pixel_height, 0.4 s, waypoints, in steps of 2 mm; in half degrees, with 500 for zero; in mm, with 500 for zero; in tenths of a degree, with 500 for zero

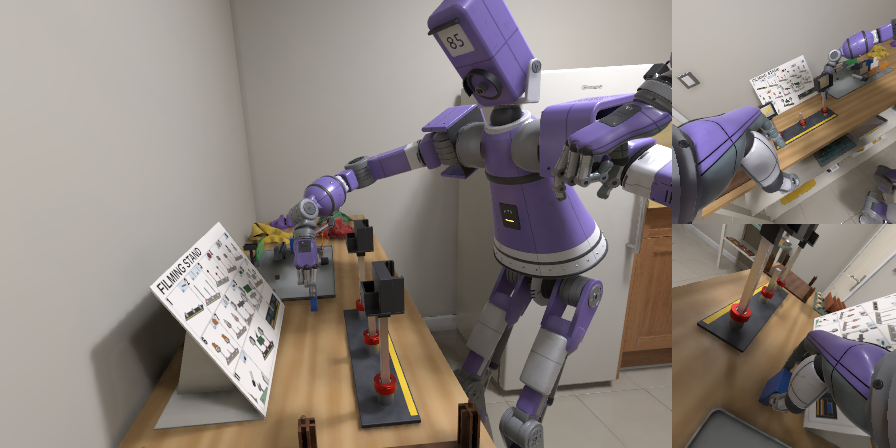R -91 424 935, 0 100 0, 3 0 -100, 21, tips 15 21 124, 15 71 125, 6 44 71, -10 40 63. L 381 120 569, 1 97 25, 100 0 -6, 29, tips 15 -16 124, 15 -78 125, 7 -43 74, -10 -40 66. Base. Camera 1283, -2 25 97, 100 6 0

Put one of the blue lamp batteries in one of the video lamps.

R312283436500500500485t501513497i501488498m500500496r500501496 Lt499501500i500500500m500500500r500500499 B500500500
